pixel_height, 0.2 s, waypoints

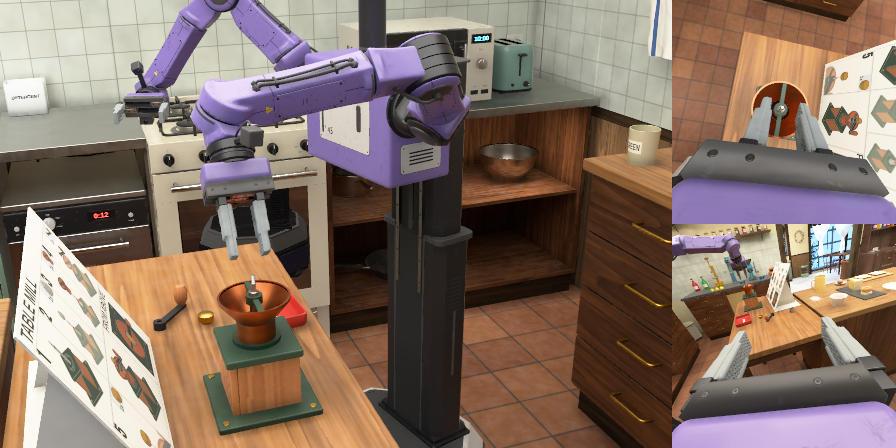R -475 408 1768, 7 7 -99, -100 -1 -7, 94. L -131 413 973, 18 81 -55, -95 0 -32, 34. Base. Camera 650, -1 36 93, 100 2 0

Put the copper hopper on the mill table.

R138116242 L250268207 B500500500
